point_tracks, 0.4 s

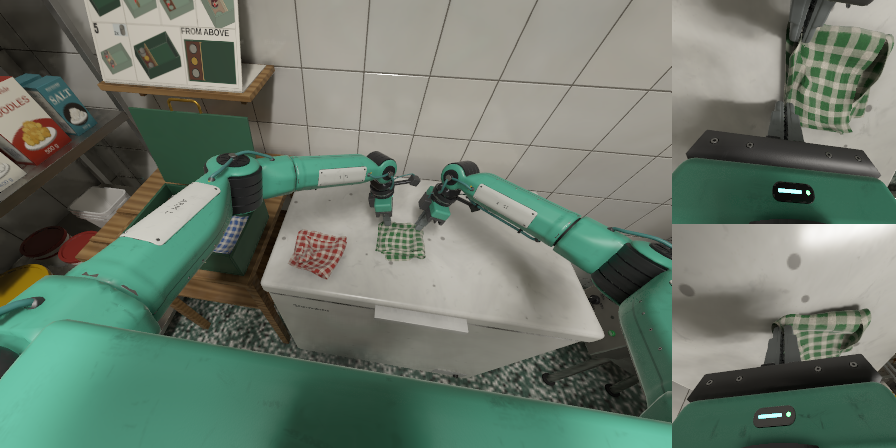R 266 5 800, -27 63 73, -11 73 -67, 3. L 168 -10 814, 25 68 69, -18 73 -66, 2. Base. Head 9 52. Camera 654, 0 -62 -79
0: (439.5, 198.3, 0.712)
1: (417.6, 222.0, 0.808)
2: (418.4, 227.3, 0.792)
10: (382.3, 191.7, 0.732)
11: (386.4, 222.5, 0.807)
12: (386.7, 217.6, 0.822)
base: (0.000, 0.000, 0.000)
head: (0.150, 0.901)

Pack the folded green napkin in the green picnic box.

0: (439.4, 198.9, 0.713)
1: (417.7, 222.5, 0.809)
2: (418.5, 227.6, 0.794)
10: (382.3, 191.6, 0.731)
11: (386.2, 222.1, 0.807)
12: (386.4, 217.7, 0.820)
